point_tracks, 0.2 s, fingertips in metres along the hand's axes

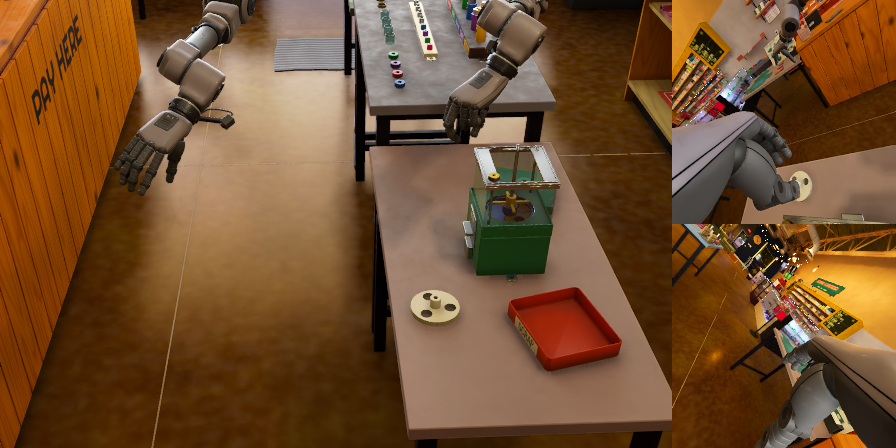R -354 -81 1658, -35 88 33, -35 21 -91, 96, tips 15 -12 123, 26 105 124, 5 106 125, -16 106 122, -40 102 103. L 261 -185 1726, -2 86 52, 89 -21 40, 30, tips 14 -24 124, 22 -69 125, 5 -70 125, -11 -40 66, -27 -38 59. Base. Camera 1179, -1 -81 -58
0: (170.8, 124.9, 1.618)
1: (169.0, 176.6, 1.711)
2: (136.6, 186.2, 1.605)
3 thumb: (0.015, -0.012, 0.123)
4 index: (0.026, 0.105, 0.124)
5 middle: (0.005, 0.106, 0.125)
6 ring: (-0.016, 0.106, 0.122)
7 little: (-0.040, 0.102, 0.103)
10: (469.7, 76.1, 1.664)
11: (473.7, 129.8, 1.736)
12: (453.0, 134.1, 1.716)
13 thumb: (0.014, -0.024, 0.124)
14 index: (0.022, -0.069, 0.125)
15 middle: (0.005, -0.070, 0.125)
16 ring: (-0.011, -0.040, 0.066)
17 little: (-0.027, -0.038, 0.059)
base: (0.000, 0.000, 0.000)

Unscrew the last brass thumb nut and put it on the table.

0: (170.6, 125.0, 1.618)
1: (168.8, 176.6, 1.711)
2: (136.5, 186.2, 1.605)
10: (483.5, 82.1, 1.642)
11: (489.7, 137.3, 1.709)
12: (465.1, 138.4, 1.704)
13 thumb: (0.015, -0.024, 0.124)
14 index: (0.023, -0.069, 0.125)
16 ring: (-0.011, -0.040, 0.065)
